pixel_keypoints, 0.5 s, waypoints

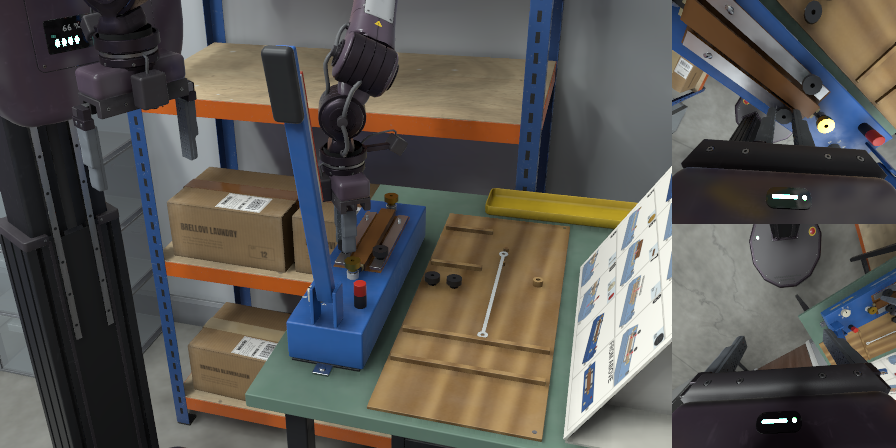R -221 -71 914, 3 89 46, 72 -34 60, 110. L 15 24 1223, 3 89 46, 28 44 -85, 22. Base. Camera 676, -3 -89 -46

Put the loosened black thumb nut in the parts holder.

R295256500260433500356384500 L507417499519524513498523487 B500500500
